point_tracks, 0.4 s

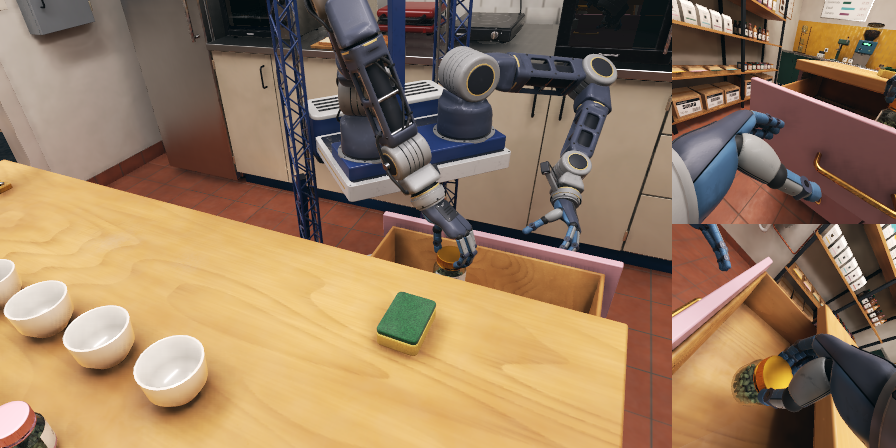R 228 58 926, 6 83 56, 74 33 -58, 46, tips 13 10 104, 17 68 105, 3 69 106, -11 62 102. L 458 40 1041, -75 67 1, -42 -48 78, 81, tips 13 10 103, 18 -89 104, 4 -90 105, -10 -90 102. Camera 1456, -7 -83 -56
0: (455.9, 200.4, 0.859)
1: (436.5, 246.4, 0.945)
2: (466.2, 258.8, 0.907)
3: (0.013, 0.010, 0.104)
4: (0.017, 0.068, 0.105)
5: (0.003, 0.069, 0.106)
6: (-0.011, 0.062, 0.102)
10: (583.5, 204.8, 1.040)
11: (526.0, 229.9, 1.080)
12: (560.6, 253.0, 1.002)
13: (0.013, 0.010, 0.103)
14: (0.018, -0.089, 0.104)
15: (0.004, -0.090, 0.105)
16: (-0.010, -0.090, 0.102)

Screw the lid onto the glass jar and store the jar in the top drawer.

0: (453.2, 232.8, 0.900)
1: (436.6, 277.4, 0.977)
2: (460.9, 283.6, 0.957)
3: (0.015, 0.048, 0.092)
4: (0.017, 0.045, 0.099)
5: (0.004, 0.055, 0.103)
6: (-0.010, 0.058, 0.101)
13: (0.012, 0.011, 0.103)
16: (-0.010, -0.090, 0.103)
